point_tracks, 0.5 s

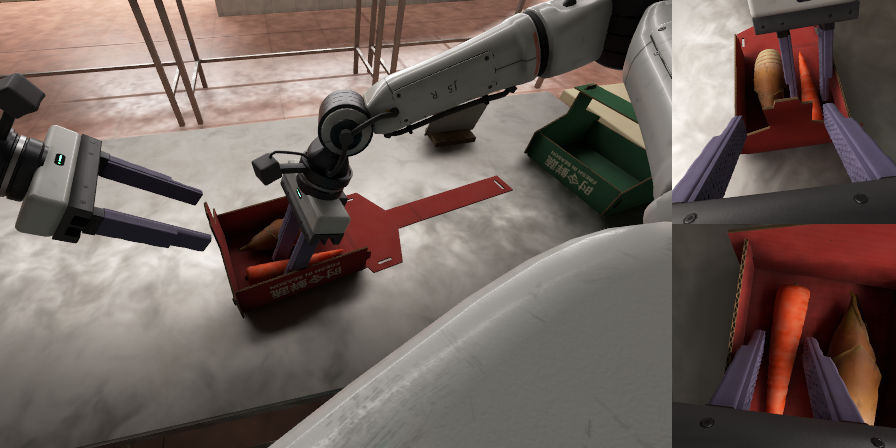R -83 69 529, -36 72 59, -38 -69 61, 40. L -193 -9 440, 66 26 70, 38 69 -61, 80. Base. Head -35 49. Camera 464, 0 -66 -75
0: (307.2, 210.4, 0.458)
1: (290.0, 279.5, 0.511)
2: (279.4, 251.3, 0.547)
10: (87.7, 186.4, 0.356)
11: (197.9, 242.9, 0.410)
12: (189.7, 192.7, 0.471)
base: (0.000, 0.000, 0.000)
head: (-0.617, 0.850)

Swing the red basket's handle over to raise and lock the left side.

0: (305.1, 187.9, 0.426)
1: (287.0, 264.2, 0.479)
2: (276.0, 235.3, 0.515)
